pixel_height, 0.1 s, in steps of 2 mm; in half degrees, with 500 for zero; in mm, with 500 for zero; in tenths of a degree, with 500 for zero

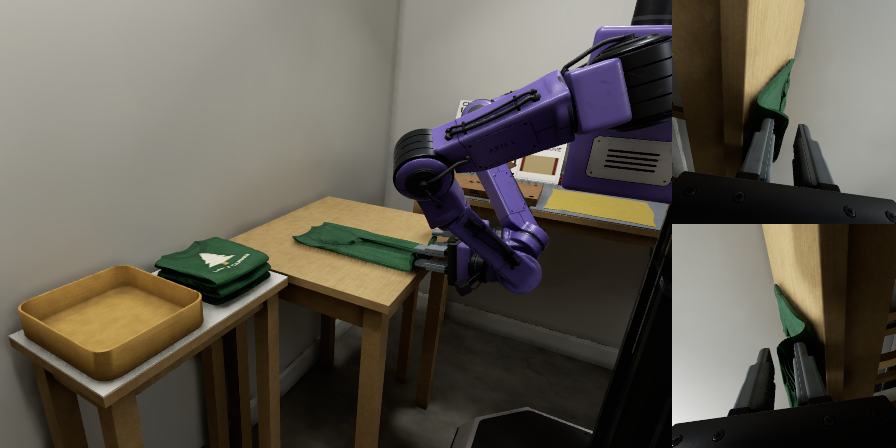R 273 388 979, -92 14 36, 12 99 -7, 24. L 211 387 869, -78 14 60, -12 -99 7, 24. Base. Camera 1149, 1 34 94, 100 -4 0

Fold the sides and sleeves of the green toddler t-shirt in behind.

R436238381500500500497 L421255381500500500497 B500500500
